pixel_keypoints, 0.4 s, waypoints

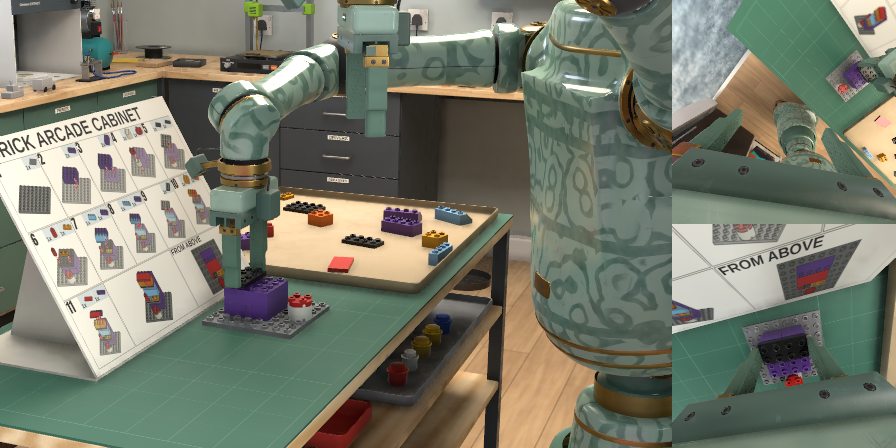R -121 63 1498, -1 97 26, 38 -23 89, 63. L 32 -117 1220, -1 97 25, -15 -25 96, 110. Base. Camera 499, 1 -97 -25

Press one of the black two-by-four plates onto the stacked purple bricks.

R408458504397600506422577500 L530172500 B500500500
